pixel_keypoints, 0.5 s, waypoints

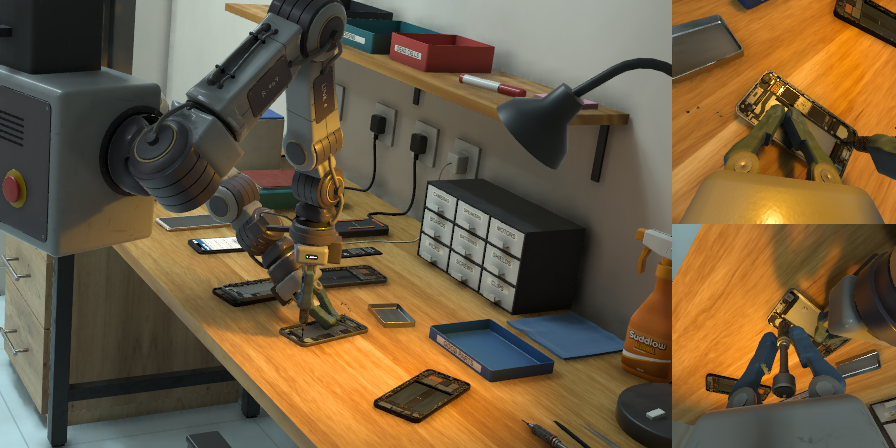R -46 110 1694, -11 95 30, -5 -31 95, 12. L -11 151 1769, 62 78 -11, -44 23 -87, 0. Base. Camera 688, 11 -95 -30

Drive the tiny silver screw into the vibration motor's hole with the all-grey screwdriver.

R478497501464609508477608493 L445555500488647500494642500 B500500500
